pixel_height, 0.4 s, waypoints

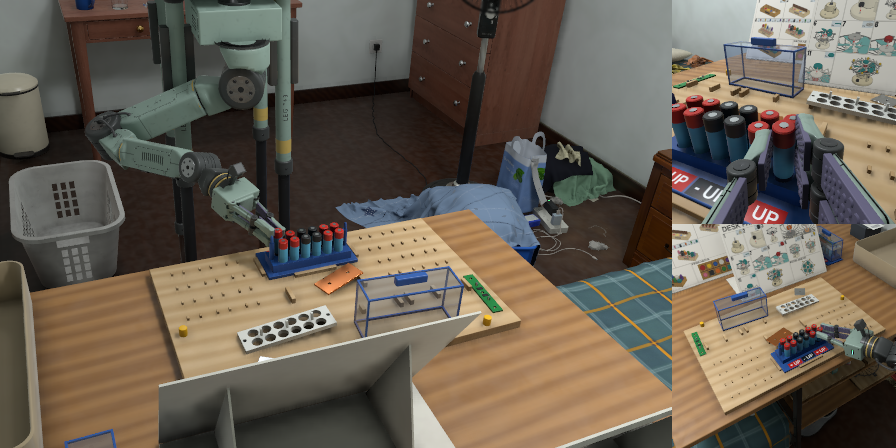R -95 745 1167, 69 20 -69, -71 0 -71, 17. Base. Camera 833, 2 53 85, 100 -4 0

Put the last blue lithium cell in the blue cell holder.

R271233083500500500495 B500500500
